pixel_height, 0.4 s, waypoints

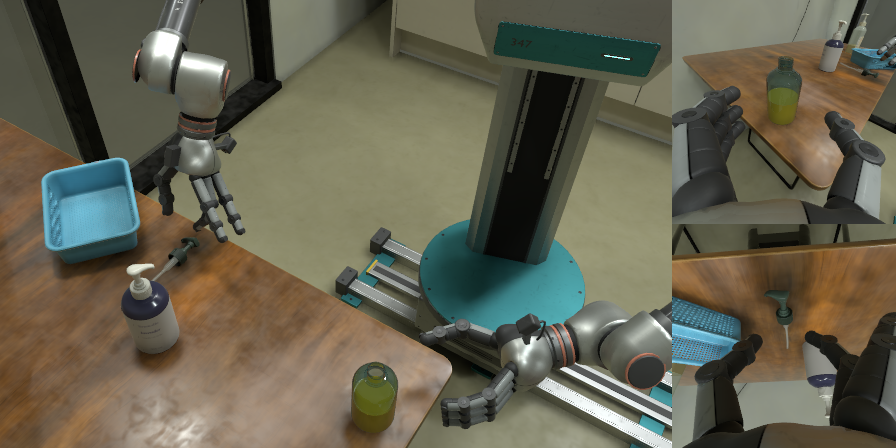R -259 781 776, -23 91 -35, 84 0 -54, 50, tips 0 -35 145, 23 102 130, 0 32 147, -23 102 130. L 145 786 472, -97 17 -16, -16 0 99, 97, tips 0 59 145, 23 -56 147, 0 -56 147, -23 -56 147. Base. Camera 871, 0 72 69, 100 0 0

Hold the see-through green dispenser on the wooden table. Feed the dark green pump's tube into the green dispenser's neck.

R180231060500500500491t500505499i500501498m500492499r500501498 L415381077500500500486t500494500i500506500m500506500r500506500 B500501500
